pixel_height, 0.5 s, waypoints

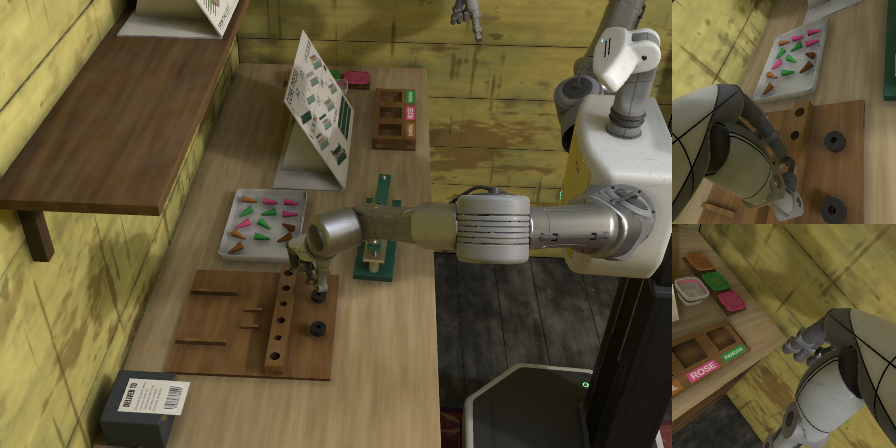R 343 857 1952, 0 100 0, -31 0 95, 104, tips 9 -10 133, 25 112 135, 7 113 135, -11 113 131. L -50 1053 1169, 0 100 0, 52 0 -85, 8, tips 17 -34 123, 18 -69 124, 7 -48 68, -11 -47 60. Base. Camera 1189, 0 61 79, 100 0 0

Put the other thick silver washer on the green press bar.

R465027331 L346224141500462500492t501491497i501509496m500500500r500501500 B500500500
